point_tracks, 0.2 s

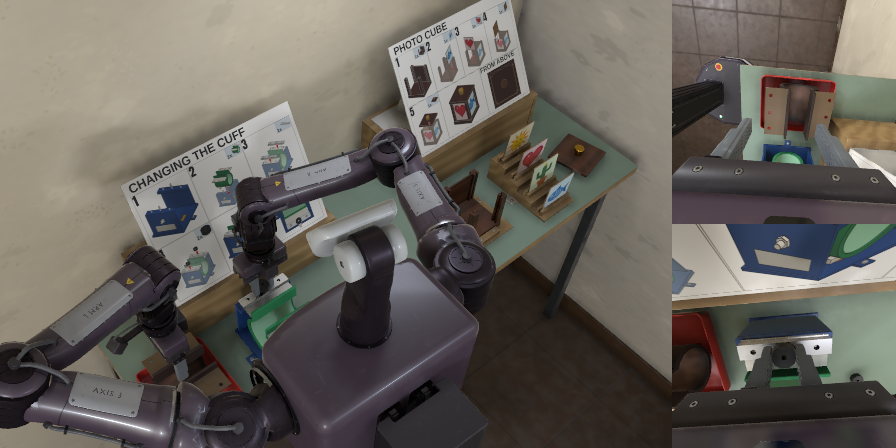R -163 136 1739, -2 64 77, 78 -48 41, 28. L -316 254 1485, -2 64 77, -63 -60 49, 80. Base. Camera 1572, 2 -64 -77
0: (258.5, 251.2, 1.646)
1: (252.8, 289.7, 1.729)
2: (270.3, 278.7, 1.749)
10: (158.8, 322.6, 1.392)
11: (154.9, 338.9, 1.509)
12: (182.7, 375.2, 1.460)
base: (0.000, 0.000, 0.000)

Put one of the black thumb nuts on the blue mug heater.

0: (258.6, 251.8, 1.649)
1: (249.9, 291.7, 1.729)
2: (273.2, 277.8, 1.754)
10: (158.6, 322.3, 1.393)
11: (154.7, 338.7, 1.509)
12: (182.4, 375.0, 1.461)
